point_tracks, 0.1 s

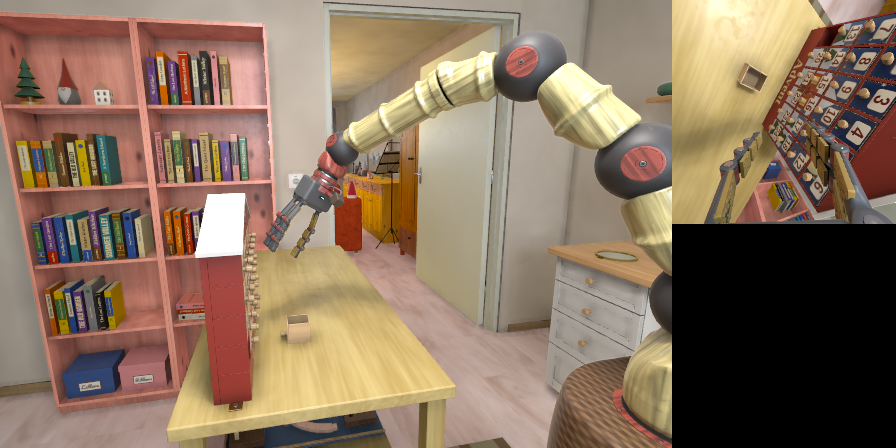R -127 54 892, -51 85 8, -62 -31 -72, 70. Base. Camera 448, -2 -98 -19
0: (308.6, 203.4, 0.883)
1: (296.7, 249.5, 0.924)
2: (270.4, 239.9, 0.859)
base: (0.000, 0.000, 0.000)

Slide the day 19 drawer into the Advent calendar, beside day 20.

0: (311.0, 207.8, 0.879)
1: (301.9, 256.3, 0.910)
2: (271.2, 242.6, 0.867)
